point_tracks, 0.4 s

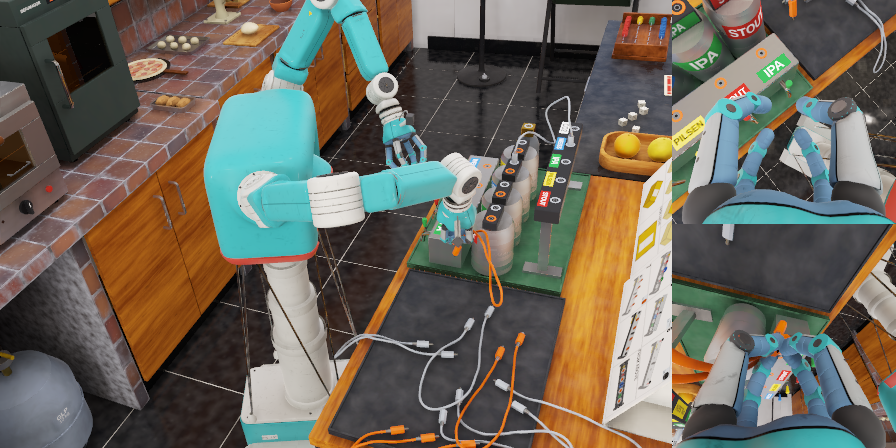R 269 32 1520, 11 61 79, -64 -56 53, 2, tips 0 -9 120, 2 0 117, 0 6 117, -18 0 124. L 189 -141 1711, 34 94 -3, -42 13 -90, 36, tips 0 25 123, 25 0 123, 0 -24 123, -25 0 123. Base. Camera 1138, -11 -80 -59
0: (456.2, 203.5, 1.425)
1: (458.2, 239.9, 1.514)
2: (451.2, 234.3, 1.525)
3: (0.000, -0.009, 0.120)
4: (0.002, 0.000, 0.117)
5: (0.000, 0.006, 0.117)
6: (-0.018, 0.000, 0.124)
10: (393.5, 122.7, 1.714)
11: (406.2, 167.7, 1.686)
12: (413.4, 166.5, 1.736)
13: (0.000, 0.025, 0.123)
14: (0.025, 0.000, 0.123)
15: (0.000, -0.024, 0.123)
16: (-0.025, 0.000, 0.123)
base: (0.000, 0.000, 0.000)

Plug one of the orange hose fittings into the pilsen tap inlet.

0: (454.8, 203.5, 1.424)
1: (456.8, 239.6, 1.513)
2: (450.3, 234.5, 1.523)
3: (0.000, 0.012, 0.105)
4: (-0.019, 0.000, 0.098)
5: (0.000, -0.020, 0.096)
6: (0.022, 0.000, 0.092)
10: (392.3, 122.6, 1.713)
11: (405.0, 167.6, 1.685)
12: (412.2, 166.4, 1.735)
14: (0.026, 0.000, 0.124)
16: (-0.024, 0.000, 0.123)
base: (0.000, 0.000, 0.002)
